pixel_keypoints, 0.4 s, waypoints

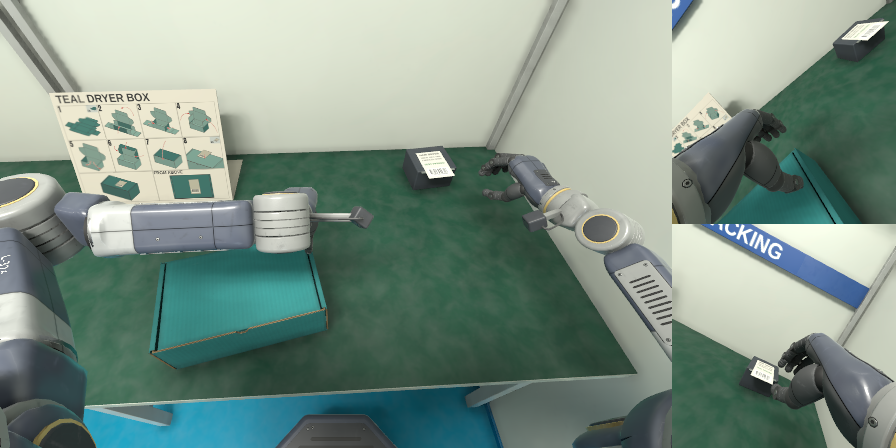R 329 -91 644, -30 3 95, -9 -100 1, 28, tips 15 26 124, 21 68 125, 4 68 125, -13 69 122, -27 71 109. L -55 8 594, -1 52 85, 3 85 -52, 74, tips 15 -2 125, 21 -92 126, 4 -91 125, -13 -92 122, -27 -93 107. Base. Head 0 50. Camera 634, 0 -64 -77

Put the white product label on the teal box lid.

R664429671620433641623405623t500500500i500499500m500500500r500500500l500501500 L467450501472534503472478498t500500500i500500500m499500500r500500500l500500501 B500500500 E499500
